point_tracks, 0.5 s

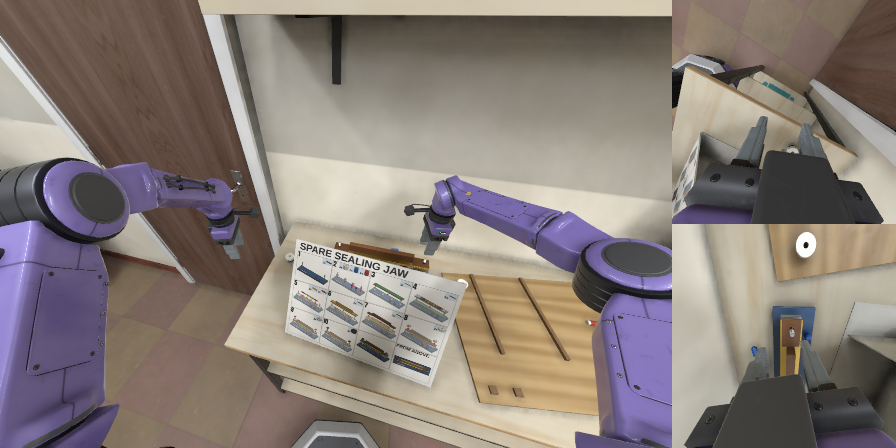R 299 69 733, -1 72 69, -5 69 -72, 46. L -320 79 722, 0 72 69, -10 -69 72, 46. Base. Camera 707, 0 -72 -69
0: (438.2, 217.0, 0.650)
1: (424.0, 236.9, 0.757)
2: (428.8, 252.1, 0.709)
10: (222.9, 220.3, 0.639)
11: (237.9, 240.0, 0.746)
12: (233.3, 255.8, 0.698)
base: (0.000, 0.000, 0.000)

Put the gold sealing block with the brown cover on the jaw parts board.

0: (438.6, 217.2, 0.649)
1: (424.2, 236.9, 0.756)
2: (429.1, 252.2, 0.709)
10: (222.9, 220.5, 0.639)
11: (237.9, 240.1, 0.745)
12: (233.3, 255.9, 0.697)
base: (-0.014, -0.002, 0.240)
